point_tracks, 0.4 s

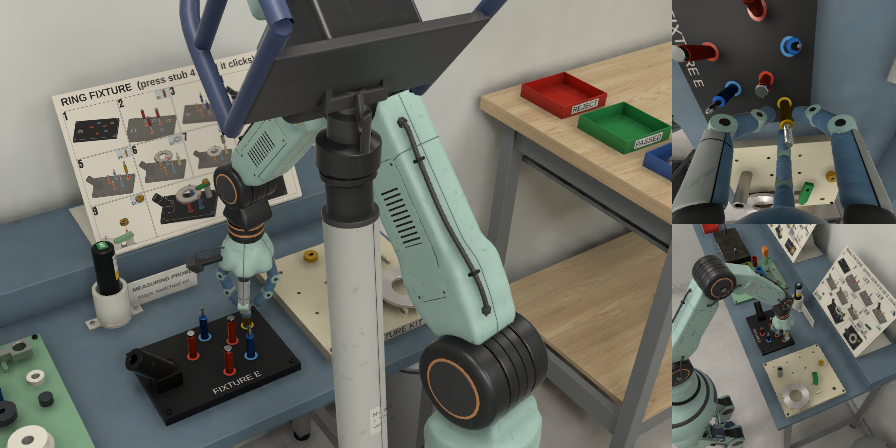R -152 134 1433, -5 80 60, 2 -60 80, 24, tips 0 -20 146, 17 10 146, -17 10 147. Base. Camera 978, 2 -82 -57
0: (245.4, 246.3, 1.361)
1: (244.9, 310.1, 1.415)
2: (247.6, 292.7, 1.451)
3: (0.000, -0.020, 0.146)
4: (0.017, 0.010, 0.146)
5: (-0.017, 0.010, 0.147)
base: (0.000, 0.000, 0.000)

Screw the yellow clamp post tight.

0: (246.5, 244.6, 1.364)
1: (256.2, 306.4, 1.423)
2: (237.0, 294.8, 1.445)
3: (0.000, -0.020, 0.147)
4: (0.018, 0.010, 0.146)
